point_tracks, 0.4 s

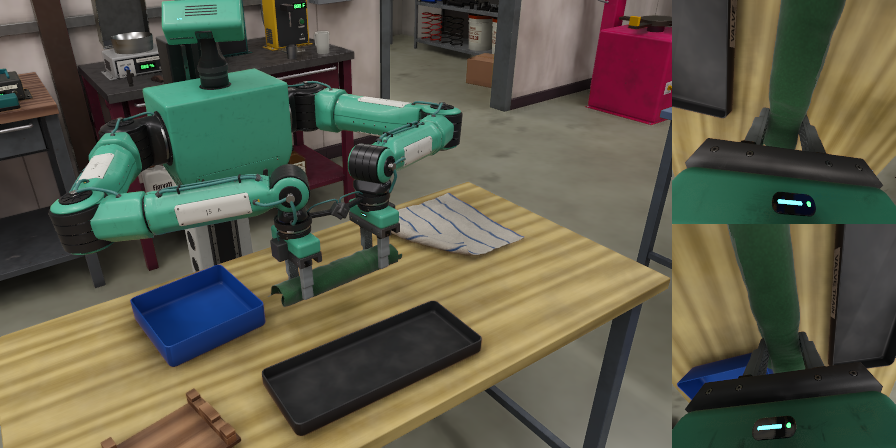R -69 122 1120, 7 89 44, 54 34 -77, 43. L 83 69 1201, 7 89 44, -55 -34 77, 43. Base. Camera 736, -4 -88 -48
0: (293.4, 231.0, 1.067)
1: (292.1, 278.9, 1.144)
2: (307.8, 292.6, 1.096)
10: (372.2, 204.0, 1.148)
11: (365.6, 250.6, 1.225)
12: (383.7, 262.0, 1.177)
base: (0.000, 0.000, 0.000)

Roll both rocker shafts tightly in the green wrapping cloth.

0: (308.4, 253.1, 0.998)
1: (307.9, 304.7, 1.071)
2: (323.6, 318.7, 1.023)
10: (392.5, 223.8, 1.077)
11: (386.7, 273.8, 1.150)
12: (405.2, 285.3, 1.102)
